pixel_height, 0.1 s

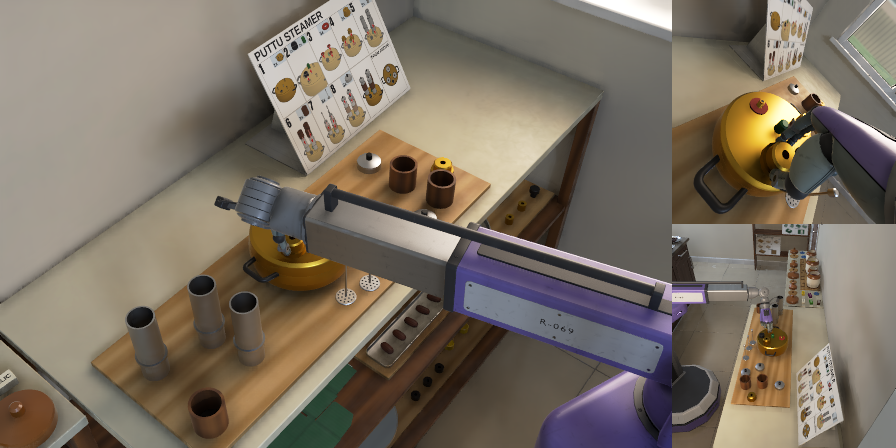R -91 1025 979, 0 100 1, 44 -1 90, 34, tips 11 21 121, 24 69 123, 8 72 123, -8 29 64, -17 31 56. Base. Camera 1148, -1 71 70, 100 1 0

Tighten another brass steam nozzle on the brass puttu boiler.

R292240121499523500484t510529490i497482496m497478492r500500498l501500501 B500500500
